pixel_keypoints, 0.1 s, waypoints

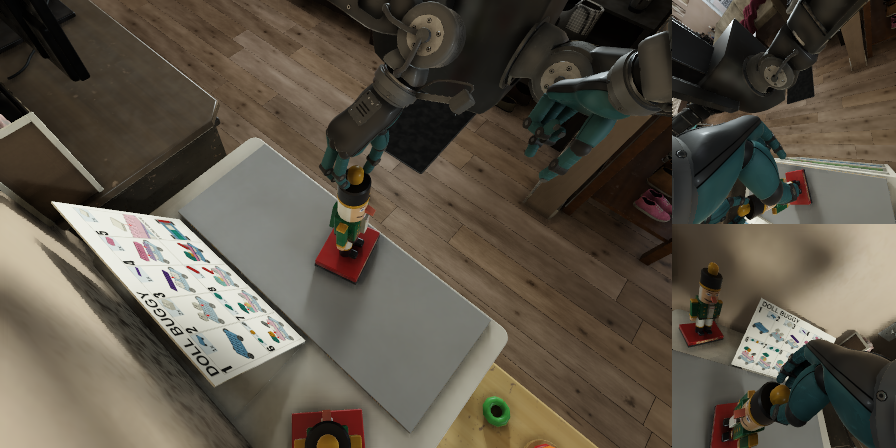R 31 -82 616, -2 48 88, -88 41 -24, 31, tips 15 23 124, 24 70 125, 6 70 126, -10 40 65. L 279 -88 528, -32 68 66, -2 70 -72, 25, tips 15 -20 124, 15 -75 126, 6 -44 74, -10 -40 66. Base. Camera 817, 2 -48 -88

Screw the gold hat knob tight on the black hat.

R523341499521403509514441490t500500500i500500500m500501500r500501499 L770283500707417504696390497t500500500i500500500m500500500r500500500 B500500500
